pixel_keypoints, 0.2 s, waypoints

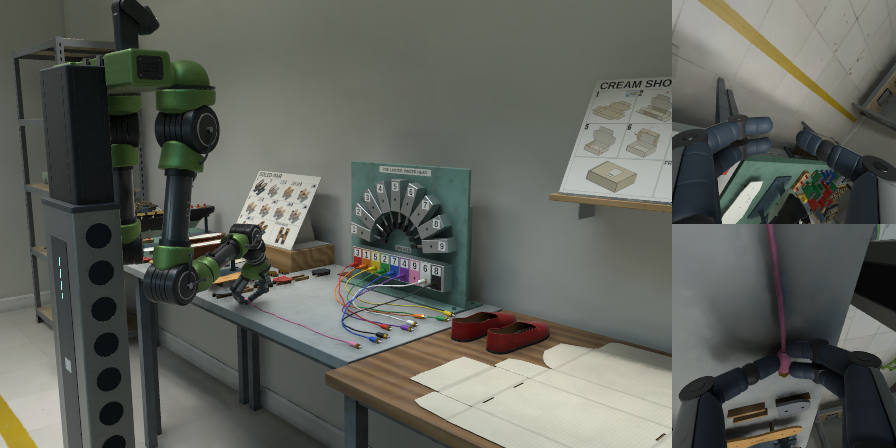R -276 242 1901, -30 91 28, -74 -3 -67, 6, tips 0 -12 128, 12 10 131, -12 12 130. L -912 40 2315, -39 83 40, -84 -50 21, 23, tips 0 20 130, 12 -19 130, -12 -19 130. Base. Camera 564, -1 -99 -17

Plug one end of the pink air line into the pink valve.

R423551497416603495412603499t500519485i500485489m500484490 L265474500252509500263520499t500500500i500500500m500500500 B500500500
